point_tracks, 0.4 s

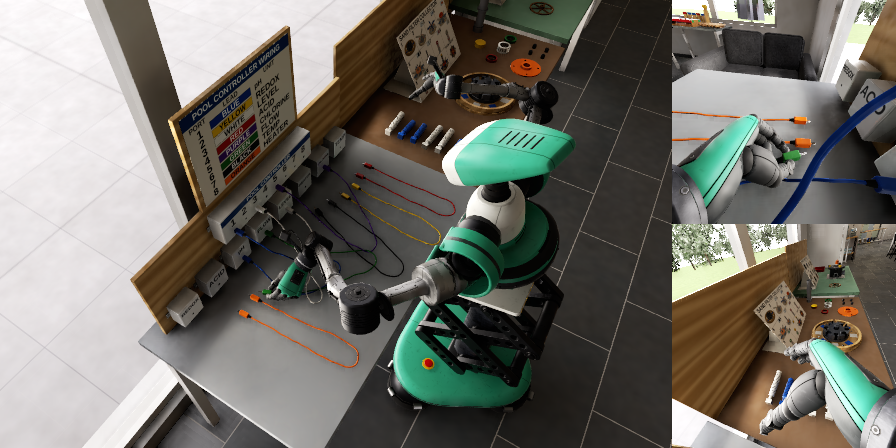R 291 -475 1739, -60 15 79, 52 -68 52, 96, tips 15 -12 123, 21 106 124, 4 106 125, -13 107 122, -28 104 102. L -200 206 1524, -63 39 68, 16 -78 60, 2, tips 16 -35 123, 16 -61 125, 7 -44 64, -10 -42 58, -21 -41 52. Base. Camera 1353, 0 -61 -79
0: (445.0, 73.8, 1.645)
1: (411.0, 95.9, 1.709)
2: (425.5, 78.2, 1.770)
3: (0.015, -0.012, 0.123)
4: (0.021, 0.106, 0.124)
5: (0.004, 0.106, 0.125)
6: (-0.013, 0.107, 0.122)
7: (-0.028, 0.104, 0.102)
10: (292.0, 278.3, 1.443)
11: (270.5, 287.4, 1.531)
12: (268.7, 293.7, 1.518)
13: (0.016, -0.035, 0.123)
14: (0.016, -0.061, 0.125)
15: (0.007, -0.044, 0.064)
16: (-0.010, -0.042, 0.058)
17: (-0.021, -0.041, 0.052)
base: (0.000, 0.000, 0.000)

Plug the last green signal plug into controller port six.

0: (445.1, 73.8, 1.645)
1: (411.1, 95.9, 1.709)
2: (425.5, 78.2, 1.770)
10: (290.9, 271.1, 1.412)
11: (268.9, 281.0, 1.499)
12: (267.3, 286.8, 1.487)
13: (0.016, -0.040, 0.122)
14: (0.016, -0.056, 0.124)
16: (-0.011, -0.042, 0.057)
